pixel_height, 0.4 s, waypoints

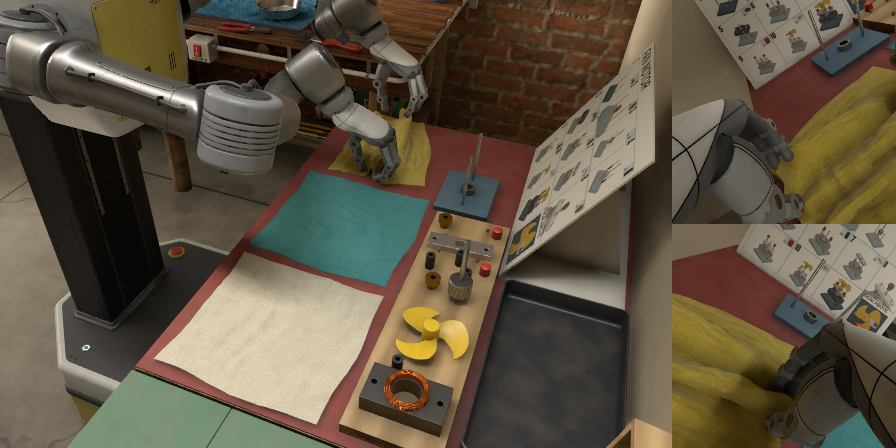R 79 660 995, 5 100 5, 92 -3 -39, 24, tips 15 30 134, 25 71 135, 6 71 135, -11 71 131. L 138 628 1184, -1 100 -8, -92 3 39, 37, tips 14 -25 134, 25 -77 135, 6 -78 135, -11 -76 131. Base. Camera 677, 0 63 78, 100 -1 0

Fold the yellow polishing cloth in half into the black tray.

R372168012501500500511t498490502m500501500r500499500 L397103057500500500535t497514500i500477500m500480499r500485500 B500500500
